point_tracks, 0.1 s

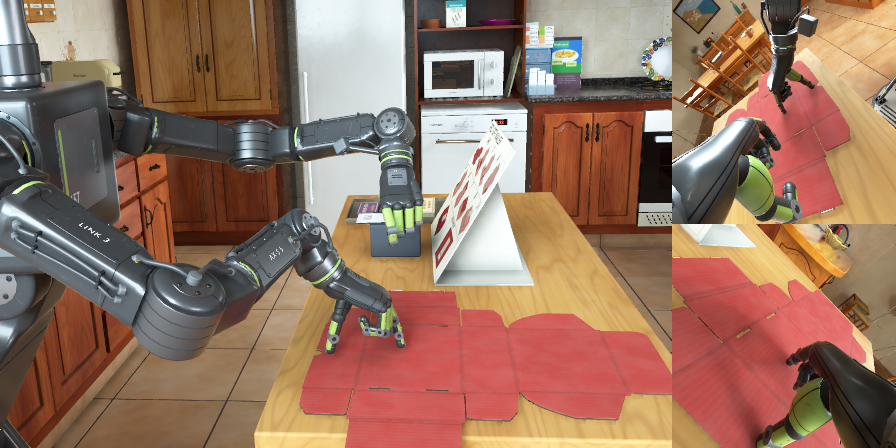R 49 191 1200, 5 96 29, 99 -8 9, 69, tips 16 -12 123, 15 102 125, 6 43 75, -10 40 67, -22 39 59. L 103 36 1377, 5 96 26, 2 -26 97, 29, tips 16 -16 107, 16 -77 108, 6 -44 75, -10 -40 66, -21 -39 60. Base. Camera 518, -4 -96 -27
0: (363.1, 272.2, 1.166)
1: (338.2, 345.5, 1.196)
2: (393.6, 340.3, 1.204)
3: (0.016, -0.012, 0.123)
4: (0.015, 0.102, 0.125)
5: (0.006, 0.043, 0.075)
6: (-0.010, 0.040, 0.067)
7: (-0.022, 0.039, 0.059)
10: (389.4, 178.1, 1.346)
11: (390.7, 238.7, 1.401)
12: (392.0, 246.3, 1.354)
13: (0.016, -0.016, 0.107)
14: (0.016, -0.077, 0.108)
15: (0.006, -0.044, 0.075)
16: (-0.010, -0.040, 0.066)
17: (-0.021, -0.039, 0.060)
base: (0.000, 0.000, 0.000)

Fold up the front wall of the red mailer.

0: (342.5, 278.5, 1.171)
1: (317.9, 351.2, 1.201)
2: (371.8, 346.9, 1.209)
3: (0.018, -0.013, 0.123)
4: (0.016, 0.092, 0.127)
7: (-0.021, 0.039, 0.060)
10: (389.7, 178.1, 1.346)
11: (391.0, 238.7, 1.401)
12: (392.3, 246.4, 1.353)
14: (0.015, -0.077, 0.108)
15: (0.006, -0.044, 0.074)
